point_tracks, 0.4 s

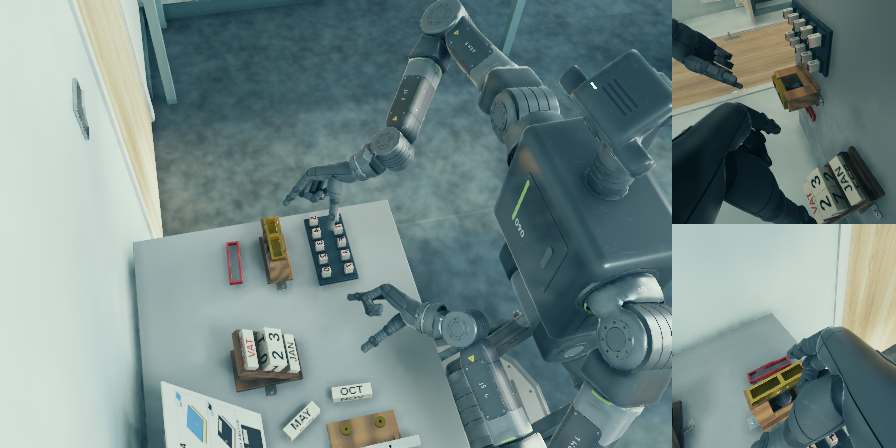R -58 -25 1433, -41 88 24, -84 -46 27, 67, tips 15 -9 124, 15 102 125, 6 43 74, -10 40 66, -22 39 59. L 47 191 1344, -86 42 27, 23 81 -54, 68, tips 15 10 124, 15 -103 125, 6 -43 74, -10 -40 66, -22 -40 59. Base. Camera 1354, 3 -56 -82
0: (330.5, 159.7, 1.404)
1: (324.8, 220.7, 1.421)
2: (290.3, 201.8, 1.445)
3: (0.015, -0.009, 0.124)
4: (0.015, 0.102, 0.125)
5: (0.006, 0.043, 0.074)
6: (-0.010, 0.040, 0.066)
7: (-0.022, 0.039, 0.059)
10: (413.2, 295.8, 1.312)
11: (364.4, 339.9, 1.320)
12: (353.4, 300.5, 1.368)
13: (0.015, 0.010, 0.124)
14: (0.015, -0.103, 0.125)
15: (0.006, -0.043, 0.074)
16: (-0.010, -0.040, 0.066)
17: (-0.022, -0.040, 0.059)
base: (0.000, 0.000, 0.000)

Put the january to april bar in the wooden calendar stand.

done
